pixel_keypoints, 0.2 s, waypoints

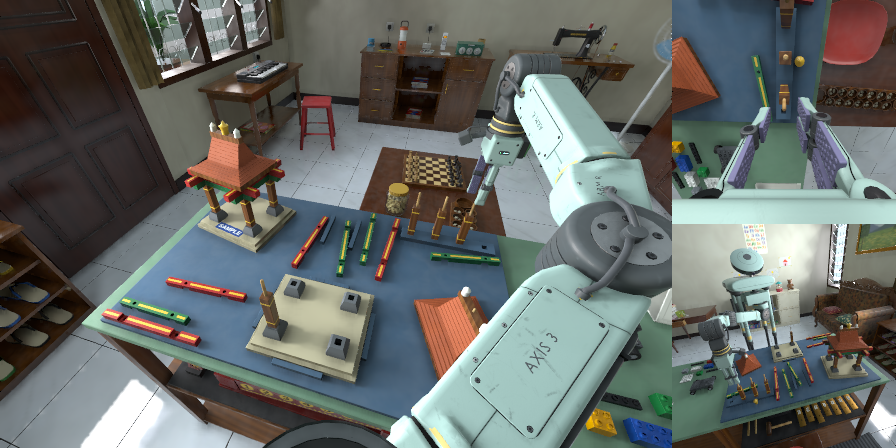R 336 -74 652, 0 75 66, 26 -64 73, 34. Base. Camera 567, 0 -75 -66

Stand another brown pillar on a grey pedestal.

R661382504643463504640444504 B500500500
